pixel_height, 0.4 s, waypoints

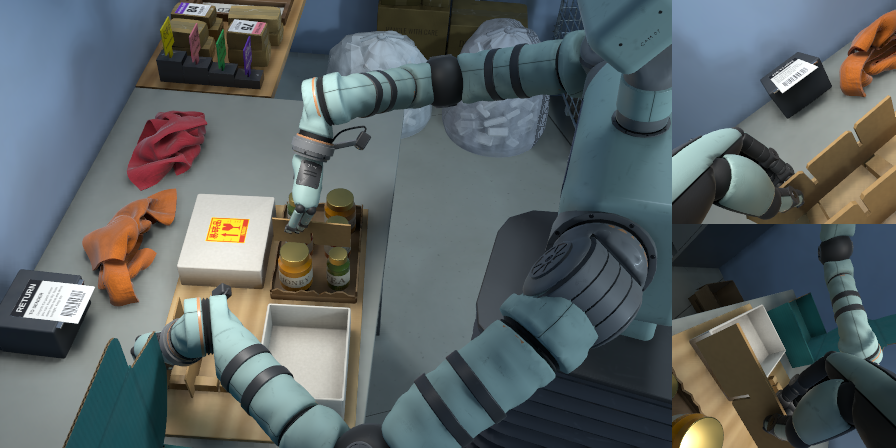R -69 857 832, -31 95 3, -8 0 -100, 0, tips 13 32 104, 17 44 105, 3 44 105. L -267 968 647, 1 98 20, 100 1 -8, 0, tips 13 -34 105, 18 -46 105, 4 -45 106. Base. Camera 1037, 0 72 70, 100 1 0

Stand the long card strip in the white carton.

R295224180t500509497i500494498m500498499 L192341131503500499500t501490496i499506498m500504498 B500500500
